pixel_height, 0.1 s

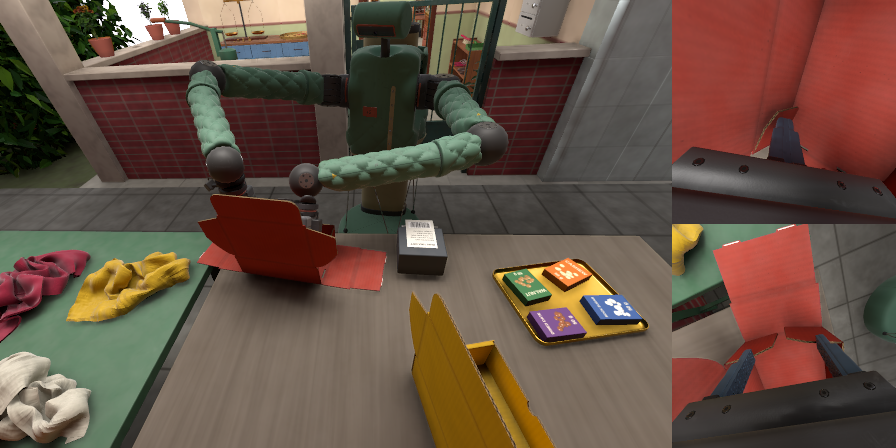R -289 550 661, 0 100 -1, 23 1 97, 86. L -124 576 558, -12 84 -53, 19 54 82, 0. Base. Camera 635, -4 63 77, 100 6 0

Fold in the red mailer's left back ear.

R247233071501500500502 L305253071505510494500 B500500500
